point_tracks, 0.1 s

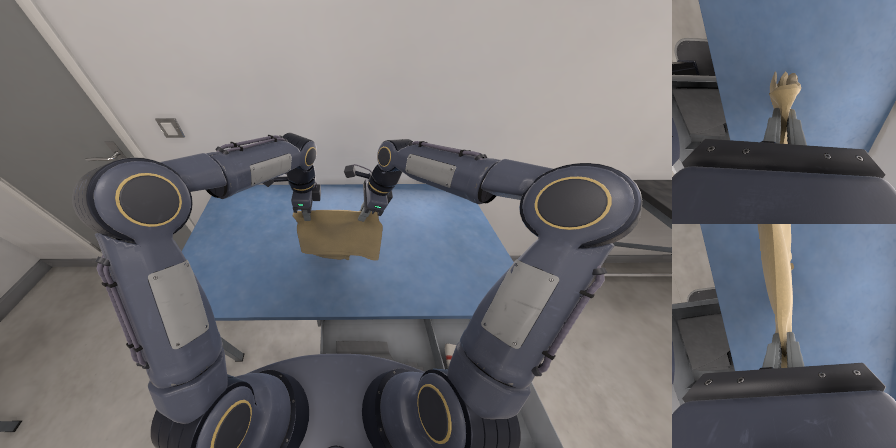R 79 -26 679, -26 58 77, 4 -79 61, 7. L -87 -28 683, 0 61 79, 4 -79 61, 8. Base. Camera 960, 0 -66 -75
0: (377.2, 186.5, 0.587)
1: (361.3, 217.9, 0.671)
2: (361.0, 211.0, 0.688)
10: (301.9, 184.6, 0.588)
11: (307.1, 210.4, 0.692)
12: (306.1, 217.5, 0.675)
base: (0.000, 0.000, 0.000)

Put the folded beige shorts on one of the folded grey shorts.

0: (377.6, 185.0, 0.590)
1: (362.1, 216.5, 0.675)
2: (361.5, 210.3, 0.690)
10: (302.1, 184.6, 0.588)
11: (307.0, 210.9, 0.691)
12: (306.3, 217.3, 0.675)
